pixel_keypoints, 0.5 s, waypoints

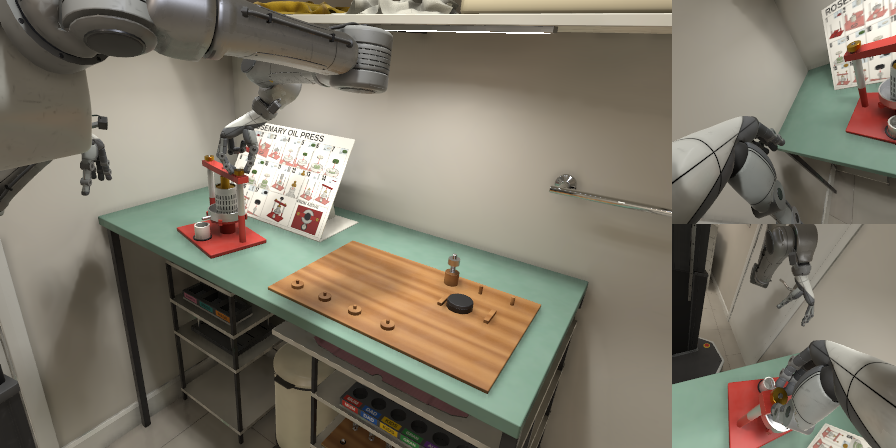R -242 -140 1110, -3 93 38, -100 -3 1, 20, tips 16 34 133, 25 70 135, 7 69 134, -11 44 70. L -581 -101 1074, -3 92 38, 17 38 -91, 104, tips 9 10 133, 25 -112 135, 6 -113 135, -11 -113 131. Base. Camera 1370, 3 -92 -38

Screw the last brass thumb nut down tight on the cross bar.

R401344498404418490402415505t502519494i498488497m500492498r500501494 L253363498253448499270426499 B500501500
